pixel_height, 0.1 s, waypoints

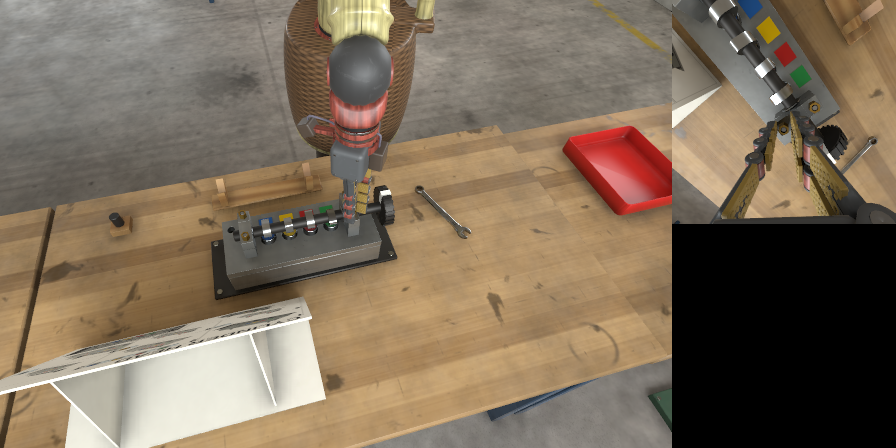R 27 557 431, 0 100 -1, 35 1 94, 19. Base. Camera 705, -1 82 58, 100 1 0

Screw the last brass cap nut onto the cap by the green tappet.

R351207148500501500481 B501500500
